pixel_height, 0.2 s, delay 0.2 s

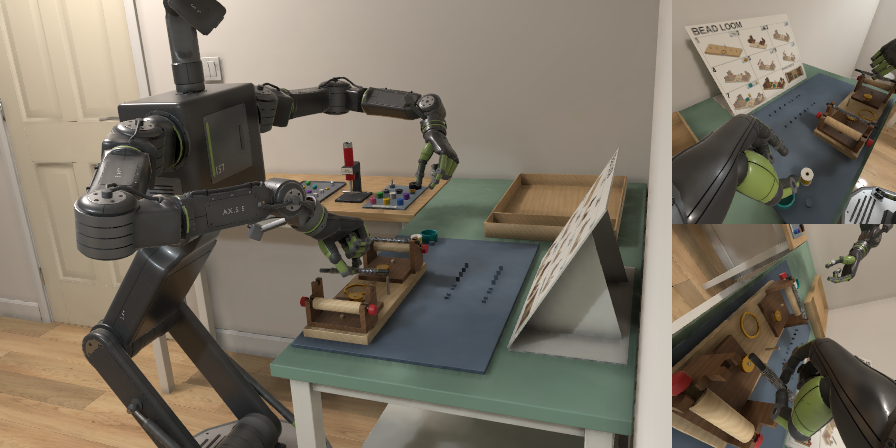R 0 492 1184, 46 87 -19, 39 -1 92, 2, tips 18 33 107, 21 55 109, 7 45 63, -10 43 56, -21 41 51. L 182 447 1612, -47 81 -35, -59 1 81, 16, tips 15 -25 124, 15 -69 126, 6 -44 74, -10 -40 66, -22 -39 59. Base. Camera 608, -3 31 95, 100 9 0

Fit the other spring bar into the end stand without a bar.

R346280104500500501498t500501498i499494496m500500500r500500500l500500500 L425181161500500500499t500500500i500500500m500500500r500500500l501500500 B500500500
